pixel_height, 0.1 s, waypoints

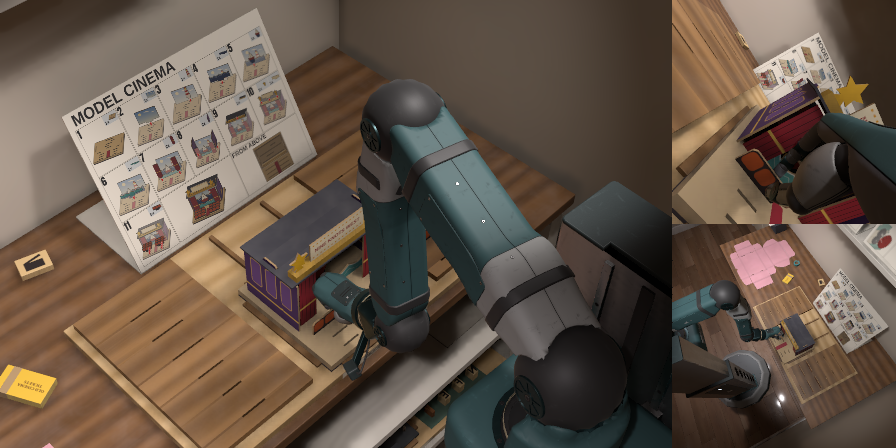R -6 1318 1056, -3 90 43, -69 -33 65, 2, tips 13 35 124, 16 59 126, 7 45 62. Base. Camera 1380, 0 73 69, 100 0 0

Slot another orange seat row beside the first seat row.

R339303082500500500503t501498500i499503500m500499504 B500500500
